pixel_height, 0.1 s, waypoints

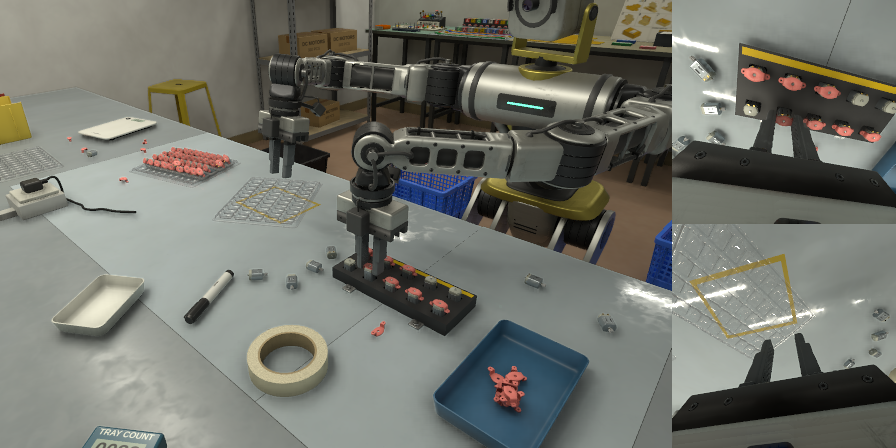R -128 375 936, -12 98 -13, 73 0 -68, 31. L 51 434 652, 0 100 0, 74 0 -67, 23. Base. Camera 486, -1 48 88, 100 2 0

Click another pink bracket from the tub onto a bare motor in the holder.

R280169110501500499500 L369264048500501500477 B500500500
